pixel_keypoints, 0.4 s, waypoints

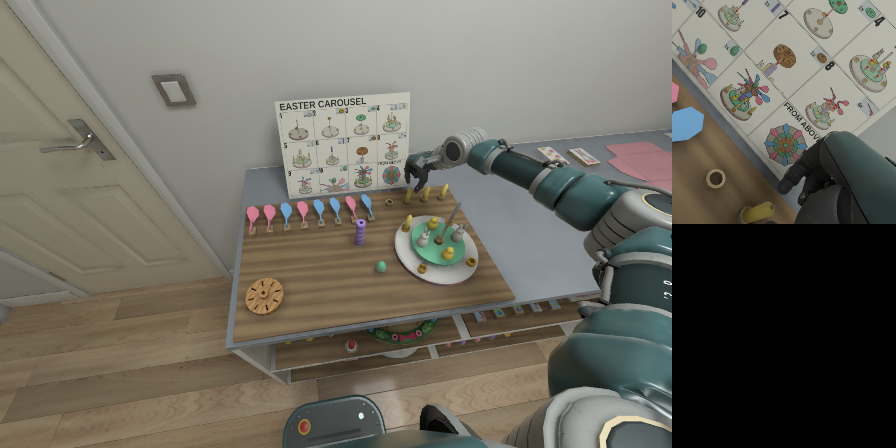R 236 -123 764, 1 62 79, -40 -72 57, 15, tips 15 26 124, 15 68 125, 6 43 74, -10 40 66, -21 40 59. Base. Camera 620, 0 -62 -79

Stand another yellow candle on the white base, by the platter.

R581403540574454539570445531t500500500i500500500m500500499l500500500 B500500500
